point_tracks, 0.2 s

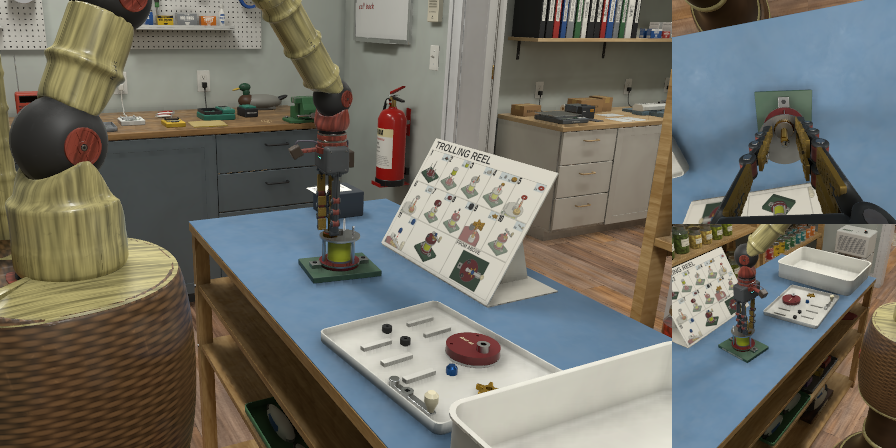R -12 -2 1452, -2 95 31, -32 -30 90, 36. Camera 553, 2 -95 -30
0: (330.4, 169.6, 1.415)
1: (333.6, 226.1, 1.426)
2: (325.7, 218.6, 1.477)

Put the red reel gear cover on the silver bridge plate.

0: (330.8, 162.7, 1.410)
1: (334.0, 219.5, 1.422)
2: (326.0, 212.1, 1.472)
